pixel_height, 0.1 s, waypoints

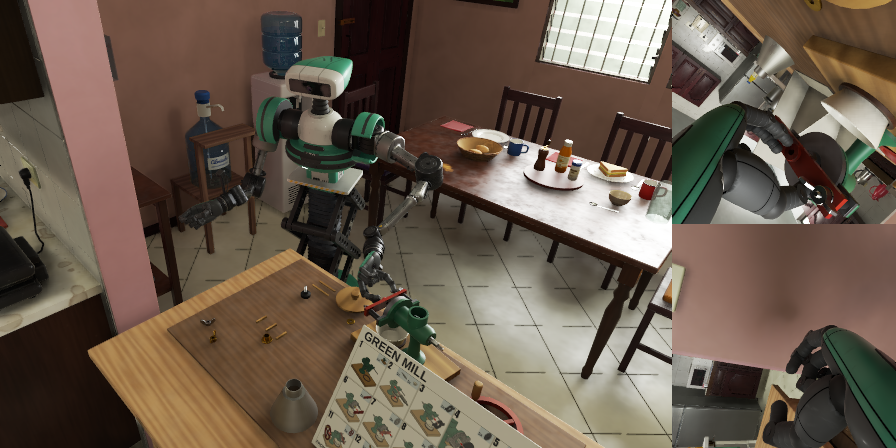R -459 844 1377, -16 -11 -98, -92 36 11, 19, tips 17 23 106, 17 70 107, 6 44 74, -10 40 66, -22 39 59. L 174 877 1068, 54 1 -84, 81 -26 52, 42, tips 21 -20 124, 23 -77 126, 6 -77 125, -10 -40 66, -21 -39 60. Base. Camera 1026, 2 52 85, 100 -4 0

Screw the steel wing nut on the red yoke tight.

R188219181500500500500t500500501m500500500r500500499l500500500 L383293145501501501484t505483496i500500500m500500500r500500500l500500500 B500500500
